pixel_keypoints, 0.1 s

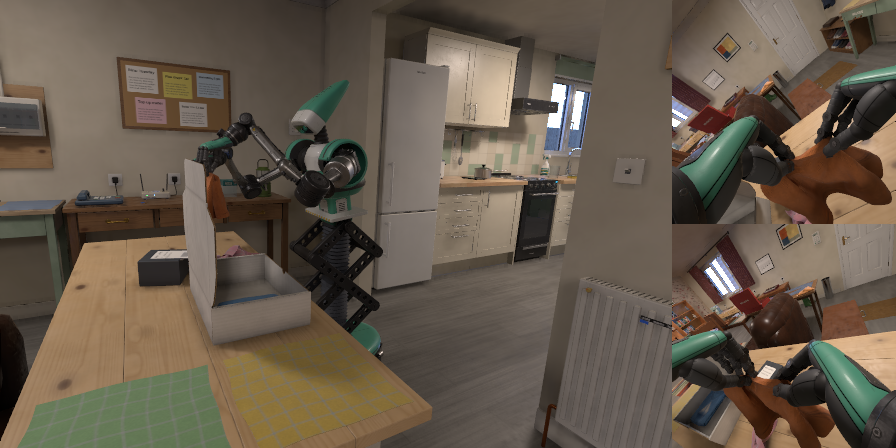R -472 -173 1329, 40 63 -66, -88 8 -46, 2, tips 15 36 126, 22 52 126, 5 54 127, -13 49 122, -27 49 110. L -443 -174 1266, -21 97 11, 86 13 49, 0, tips 15 -37 125, 22 -49 125, 8 -50 126, -12 -47 122, -27 -49 109. Base. Camera 1205, 3 -98 -21

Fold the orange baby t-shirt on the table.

R358401505365427503361427507t506544477i496477489m500486493r500498499l500500500 L371372505368425505362423505t506462479i497521490m496512493r500500500l500500500 B500500500
